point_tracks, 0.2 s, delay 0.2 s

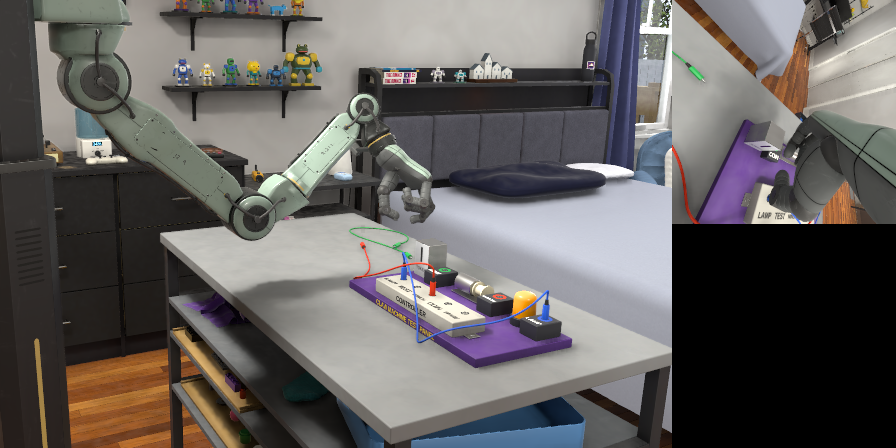R 150 -4 1629, -11 97 -21, 98 14 15, 11, tips 22 35 129, 24 78 131, 8 52 89, -14 48 80. Base. Camera 536, 2 -97 -24
0: (408.4, 169.0, 1.653)
1: (396.5, 220.2, 1.626)
2: (410.2, 222.3, 1.631)
3: (0.022, 0.035, 0.129)
4: (0.024, 0.078, 0.131)
5: (0.008, 0.052, 0.089)
6: (-0.014, 0.048, 0.080)
base: (0.000, 0.000, 0.000)

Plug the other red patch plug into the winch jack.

0: (392.2, 168.1, 1.715)
1: (380.2, 219.0, 1.715)
2: (393.1, 220.3, 1.723)
6: (-0.014, 0.048, 0.079)
